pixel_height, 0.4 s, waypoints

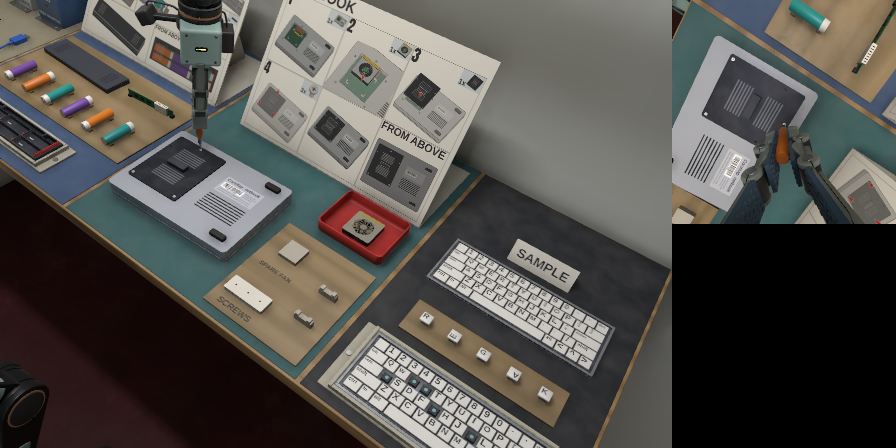R -177 630 826, -8 100 -2, -19 1 98, 11. Base. Camera 739, 7 73 68, 100 -9 0

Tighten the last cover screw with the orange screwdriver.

R198116104499611500495 B500500500
